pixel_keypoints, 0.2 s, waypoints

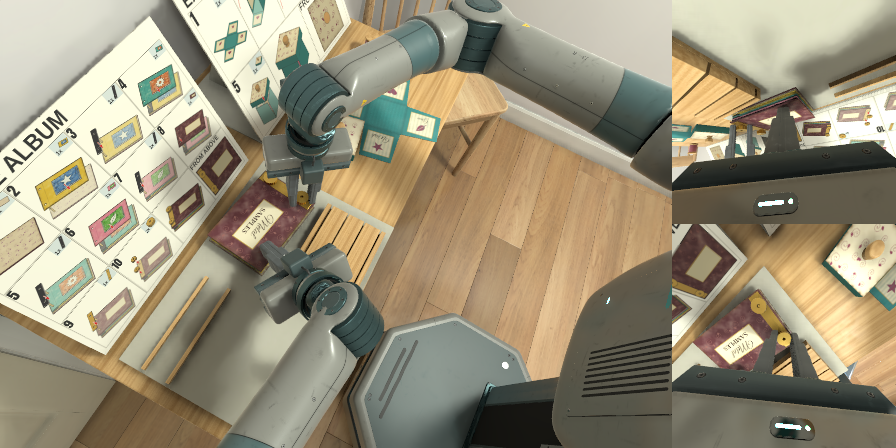R -62 -50 772, -13 42 90, 96 -16 21, 24. L -114 45 720, -49 -27 83, -82 47 -34, 0. Base. Camera 732, 13 -42 -90

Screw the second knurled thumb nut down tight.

R470403499460454506470460493 L462577501426543500438533503 B500500500
